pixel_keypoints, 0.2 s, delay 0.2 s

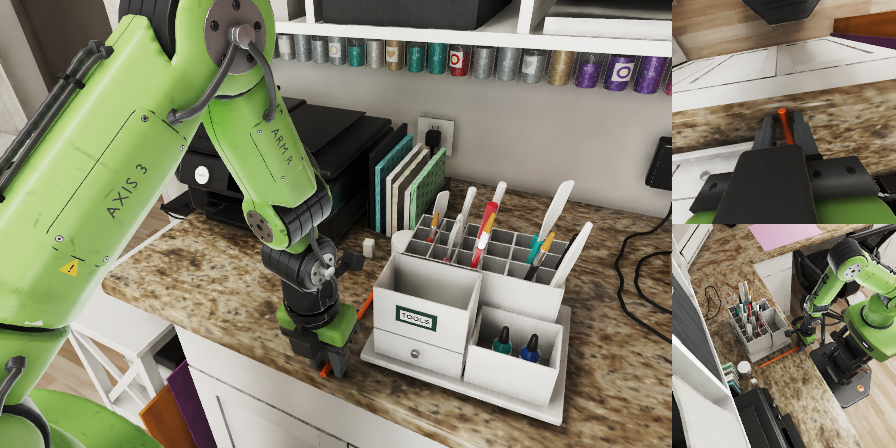R -10 197 667, 14 73 67, -89 -21 41, 28. Camera 553, -6 -83 -56

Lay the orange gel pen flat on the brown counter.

R471573427511671427465647444
